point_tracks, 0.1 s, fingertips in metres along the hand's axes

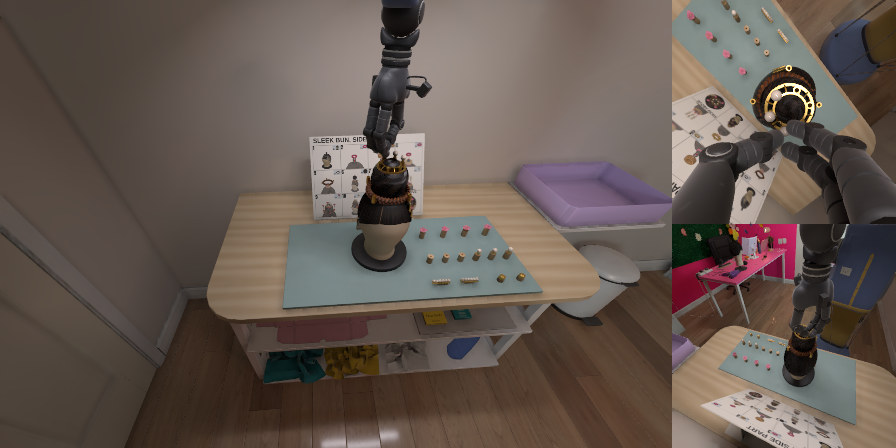R 119 -194 665, -3 78 62, -66 46 -60, 0, tips 0 -12 175, 15 12 178, -15 7 176. Base. Camera 657, 0 -75 -66
0: (389.9, 93.8, 0.591)
1: (384.7, 144.6, 0.671)
2: (380.4, 146.8, 0.659)
3 thumb: (0.000, -0.012, 0.175)
4 index: (0.015, 0.012, 0.178)
5 middle: (-0.015, 0.007, 0.176)
base: (0.000, 0.000, 0.000)

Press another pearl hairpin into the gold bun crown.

0: (389.5, 96.9, 0.594)
1: (384.4, 147.0, 0.675)
2: (380.0, 149.2, 0.663)
3 thumb: (0.000, -0.009, 0.175)
4 index: (0.015, 0.008, 0.176)
